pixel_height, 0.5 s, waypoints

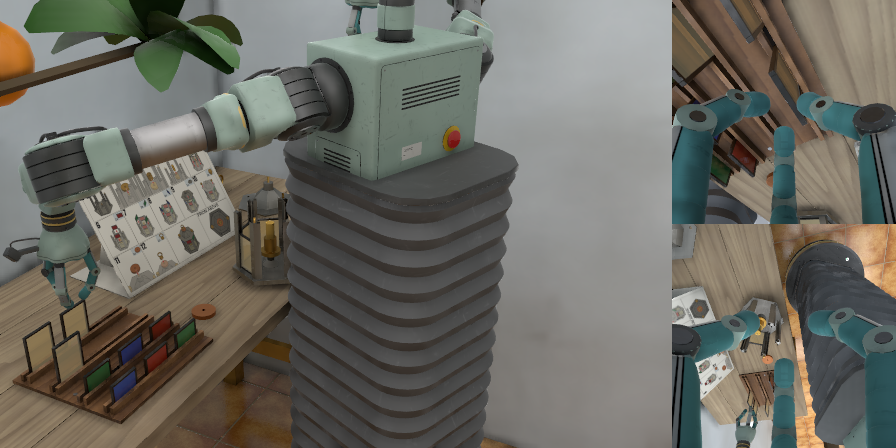R 71 346 1681, 0 100 0, 40 0 -92, 44, tips 0 -30 147, 26 15 147, -26 15 146. L -499 729 1207, 0 100 0, -90 0 43, 25, tips 0 20 146, 18 -11 146, -18 -10 146. Base. Camera 854, 1 43 90, 100 -1 0

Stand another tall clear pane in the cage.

R364045509500500500501t500500499i500500500m500500500 L073306098500500500493t500496500i497502500m504502500
